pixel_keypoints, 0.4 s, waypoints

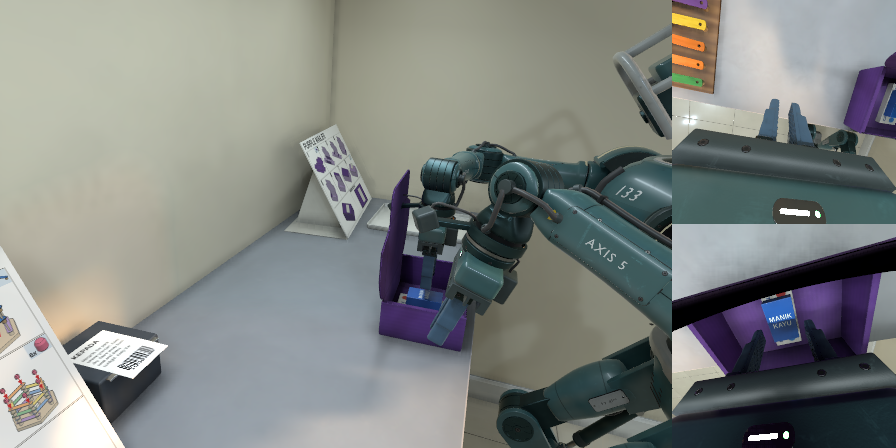R 186 105 897, -5 94 35, 30 -32 90, 55. L 134 136 573, -35 83 42, 33 -31 89, 15. Base. Camera 480, 5 -94 -35

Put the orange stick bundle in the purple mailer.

R617451556602540560606521554 L648544499 B500500500
